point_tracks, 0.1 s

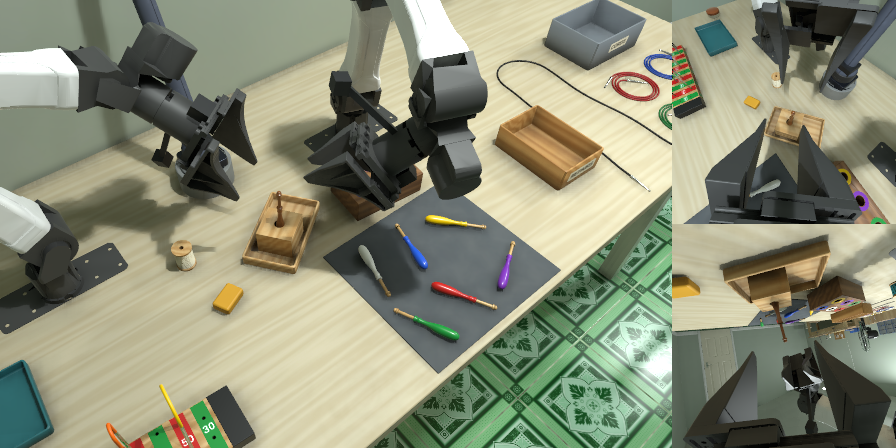R -145 -72 839, 82 50 28, 25 -75 61, 75. L -31 -81 782, -79 43 44, 8 -64 76, 45. Camera 729, 1 -65 -76
0: (168.6, 133.2, 0.805)
1: (228.6, 198.6, 0.810)
2: (250.7, 154.7, 0.868)
10: (383.0, 122.6, 0.729)
11: (315.5, 153.4, 0.806)
12: (310.6, 179.0, 0.757)

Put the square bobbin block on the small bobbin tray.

done
